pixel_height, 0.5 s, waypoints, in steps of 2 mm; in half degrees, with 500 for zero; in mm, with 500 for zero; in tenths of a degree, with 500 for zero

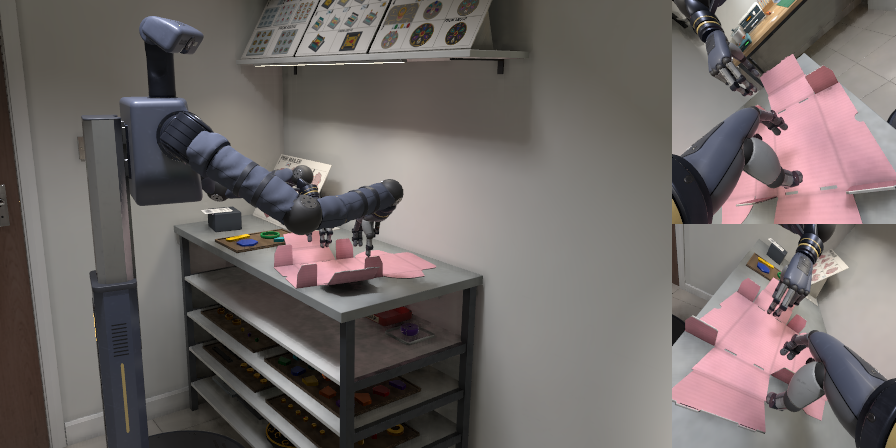R 79 488 1750, -8 99 8, -34 -11 93, 64, tips 15 8 124, 23 86 125, 6 87 126, -10 40 66, -21 39 60. L -60 513 1913, 1 100 -2, -58 2 82, 69, tips 15 -4 124, 24 -89 126, 6 -88 125, -10 -40 66, -21 -39 60. Base. Camera 1457, 0 23 97, 100 0 0

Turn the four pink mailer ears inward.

R366244483496495501483t500507500i500492500m500492500r499500500l500499500 L319243469502498500493t500497500i500502499m500501500r500500500l500500499 B500500500
